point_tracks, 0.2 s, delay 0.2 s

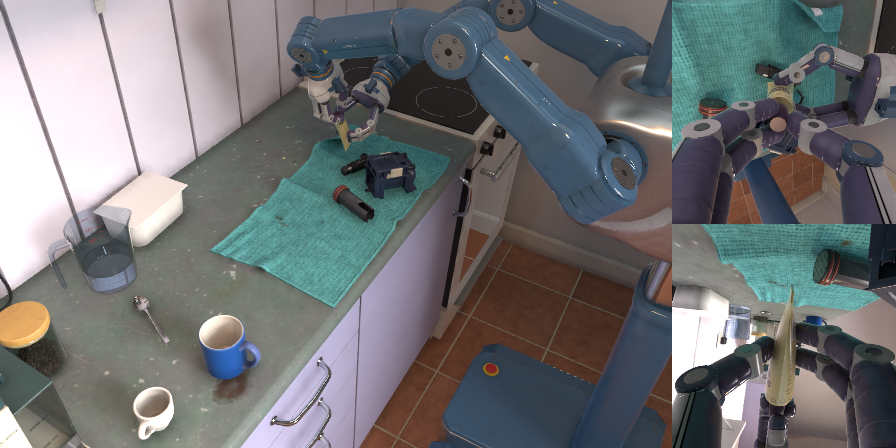R 25 -220 1470, -54 81 -24, 84 47 -29, 12, tips 0 -14 145, 12 15 145, -12 14 145. L 5 -253 1397, 25 43 87, 57 -79 23, 2, tips 0 9 145, 12 -12 147, -12 -7 146. Camera 1835, 1 -76 -65
0: (371.7, 92.7, 1.499)
1: (339.8, 127.9, 1.475)
2: (351.0, 133.7, 1.466)
3: (0.000, -0.014, 0.145)
4: (0.012, 0.015, 0.145)
5: (-0.012, 0.014, 0.145)
10: (323.2, 77.7, 1.292)
11: (339.8, 107.7, 1.399)
12: (334.4, 114.8, 1.394)
13: (0.000, 0.009, 0.145)
14: (0.012, -0.012, 0.147)
15: (-0.012, -0.007, 0.146)

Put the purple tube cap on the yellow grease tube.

0: (371.7, 92.7, 1.499)
1: (341.8, 129.0, 1.473)
2: (348.9, 132.6, 1.467)
3: (0.000, 0.007, 0.134)
4: (0.012, -0.001, 0.139)
5: (-0.012, -0.001, 0.138)
10: (323.5, 79.5, 1.291)
11: (341.9, 111.8, 1.394)
12: (333.3, 113.8, 1.398)
13: (0.000, 0.001, 0.141)
14: (0.012, -0.004, 0.144)
15: (-0.012, -0.003, 0.144)
